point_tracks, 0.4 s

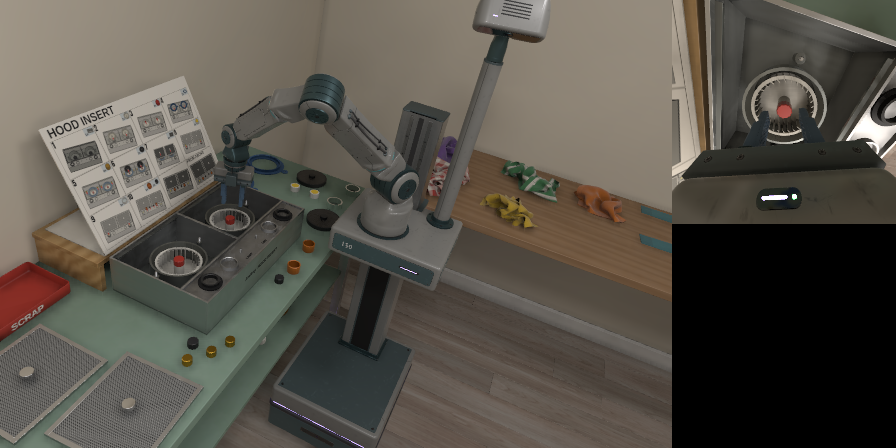R -322 -72 1576, -17 82 55, 98 17 4, 42. Base. Camera 1834, 16 -82 -56
0: (233.7, 165.9, 1.510)
1: (221.6, 198.1, 1.574)
2: (241.4, 201.7, 1.577)
base: (0.000, 0.000, 0.000)

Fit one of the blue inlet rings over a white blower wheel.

0: (241.4, 144.5, 1.587)
1: (232.3, 177.4, 1.647)
2: (245.7, 178.2, 1.658)
